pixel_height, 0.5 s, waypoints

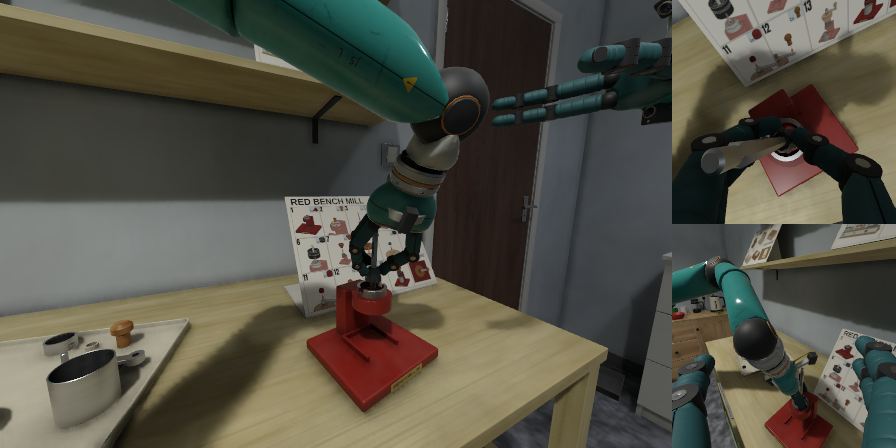R 228 -111 268, -98 7 20, 19 -6 98, 126, tips 0 -75 146, 12 74 147, -12 74 147. L 64 116 353, -21 86 47, 98 22 3, 12, tips 0 15 145, 12 -10 144, -12 -16 147. Base. Camera 274, 0 14 99, 100 0 0

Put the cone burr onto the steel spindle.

R539092385 L374273144500500500488t500495498i500500500m500508497
